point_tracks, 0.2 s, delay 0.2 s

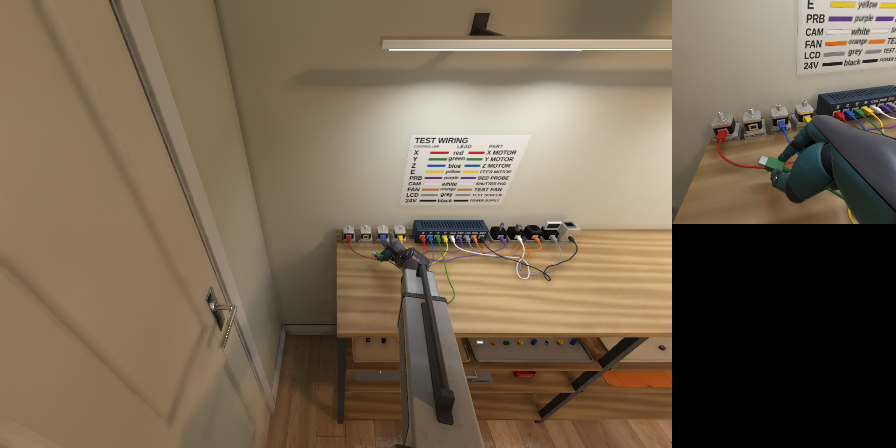R 167 118 1095, -55 39 74, 51 -55 66, 0, tips 16 36 122, 16 62 122, 7 33 70, -8 29 65, -17 31 57. Base. Camera 1704, 0 -77 -64
0: (403.9, 244.1, 1.006)
1: (379.3, 256.9, 1.088)
2: (381.6, 253.5, 1.101)
3: (0.016, 0.036, 0.122)
4: (0.016, 0.062, 0.122)
5: (0.007, 0.033, 0.070)
6: (-0.008, 0.029, 0.065)
7: (-0.017, 0.031, 0.057)
base: (0.000, 0.000, 0.000)

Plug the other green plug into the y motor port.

0: (392.9, 239.4, 1.038)
1: (369.9, 248.0, 1.129)
2: (372.9, 245.2, 1.141)
3: (0.018, 0.053, 0.115)
4: (0.019, 0.045, 0.117)
5: (0.007, 0.033, 0.071)
6: (-0.008, 0.030, 0.063)
7: (-0.016, 0.031, 0.057)
